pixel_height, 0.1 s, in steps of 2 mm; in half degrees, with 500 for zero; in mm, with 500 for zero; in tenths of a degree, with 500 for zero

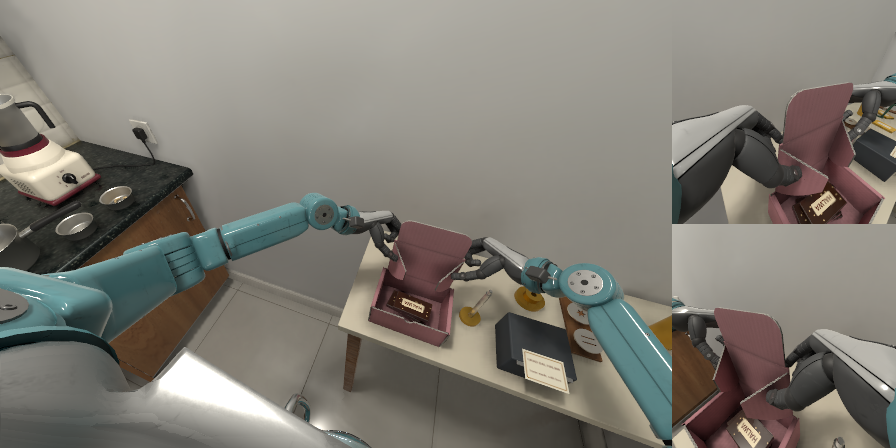R 267 498 341, -72 68 11, 12 -3 99, 20, tips 14 23 125, 15 71 125, 6 44 74. L 149 499 388, 59 69 -43, -60 2 -80, 20, tips 14 -23 124, 15 -71 125, 6 -44 74. Base. Camera 1469, 0 73 69, 100 0 0

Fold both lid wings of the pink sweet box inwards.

R454265485500500500499t504502499i500500500m500500500 L398248485500499500499t504498500i500499500m500500500 B500500500
